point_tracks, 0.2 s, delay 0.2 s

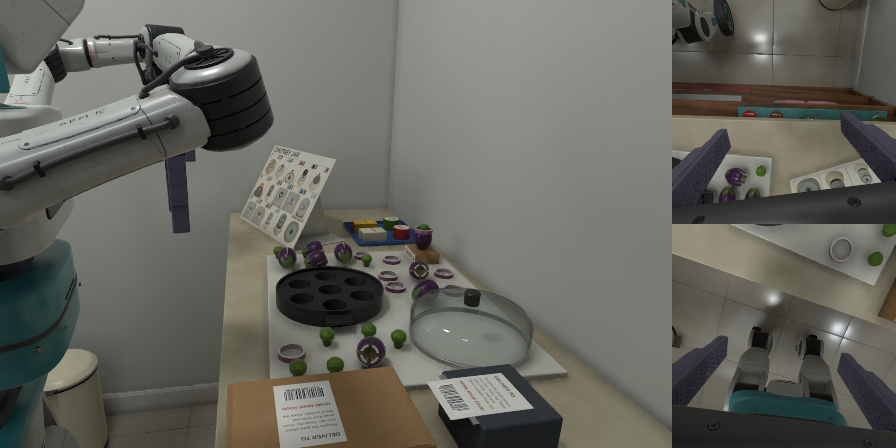R -262 -17 744, -2 96 28, 37 27 -89, 128. L -388 -185 1171, -2 96 28, -38 -27 89, 128. Base. Camera 455, 2 -96 -28
0: (171.5, 139.9, 0.711)
1: (174.9, 202.7, 0.810)
2: (180.4, 224.7, 0.679)
10: (183.5, 105.0, 1.138)
11: (184.8, 149.0, 1.237)
12: (189.5, 156.1, 1.106)
base: (0.000, 0.000, 0.000)

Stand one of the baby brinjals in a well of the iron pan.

0: (171.2, 139.8, 0.710)
1: (174.6, 202.7, 0.810)
2: (180.0, 224.8, 0.678)
10: (183.3, 104.8, 1.137)
11: (184.6, 148.8, 1.237)
12: (189.2, 155.9, 1.105)
base: (0.059, 0.000, -0.012)
